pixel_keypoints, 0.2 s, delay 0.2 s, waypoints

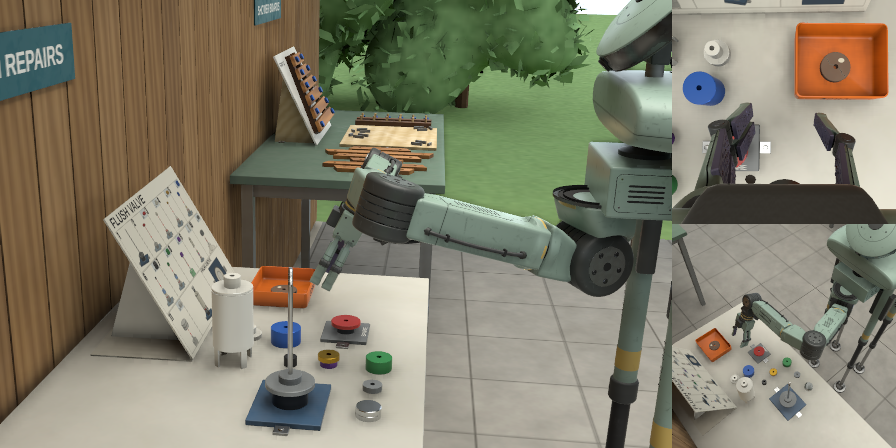R -22 100 1736, -44 84 31, 12 -29 95, 77. Base. Camera 691, 2 -96 -29

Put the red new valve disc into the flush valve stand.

R531524458505615458510589460 B500500500
